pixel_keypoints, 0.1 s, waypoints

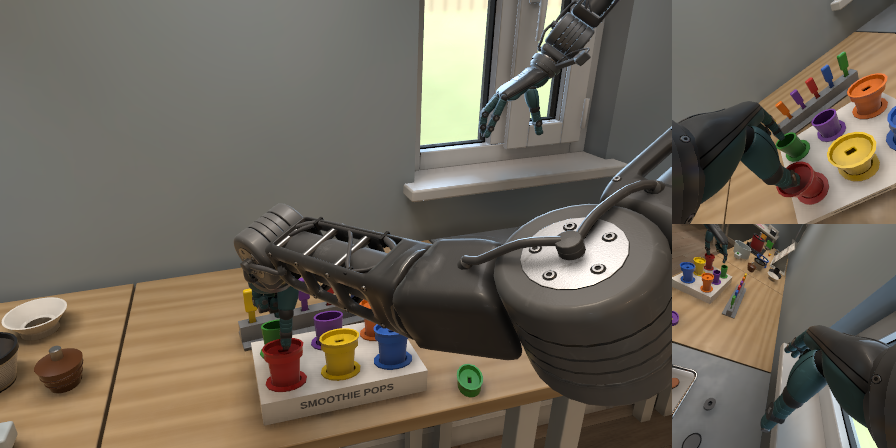R 396 -209 1132, 4 92 40, -100 3 2, 96, tips 15 -12 123, 21 106 124, 4 106 125, -13 107 122. L -82 152 768, 1 90 44, 27 42 -87, 38, tips 14 -10 125, 15 -83 125, 7 -43 74, -10 -40 66. Base. Camera 568, -4 -92 -40

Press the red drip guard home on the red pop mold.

R680278500700360499648362500 L464529488473647493462618487t501500499i500499500m500500500r500501499 B500500500
